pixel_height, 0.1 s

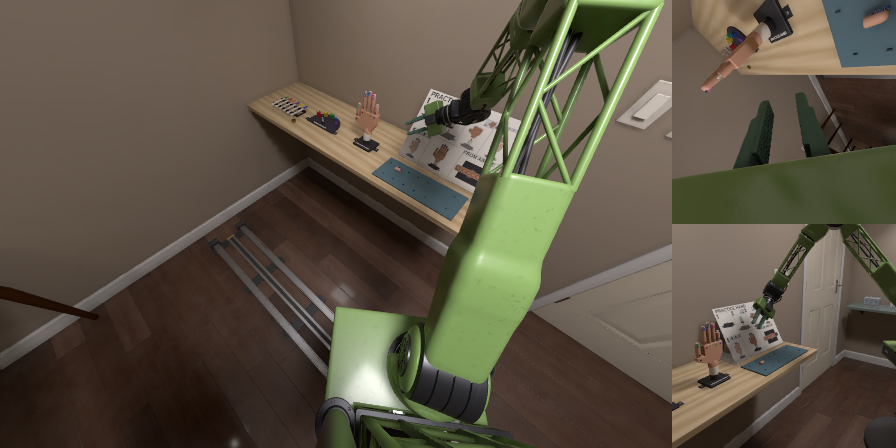R 288 518 836, -68 60 42, 23 72 -65, 29. Base. Camera 725, 0 82 58, 100 0 0

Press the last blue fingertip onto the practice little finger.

R407133190488511509500 B500500500
